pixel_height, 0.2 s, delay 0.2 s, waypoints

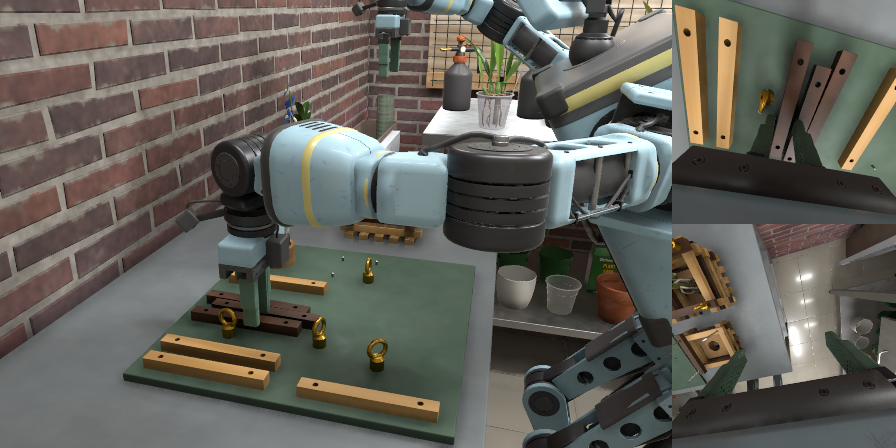R 126 146 1373, 0 100 0, 29 0 96, 110. L -108 394 679, 0 100 0, 27 0 96, 26. Base. Camera 433, 0 36 93, 100 0 0

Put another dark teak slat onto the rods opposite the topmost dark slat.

R388068287 L257313034500500500525 B500500500
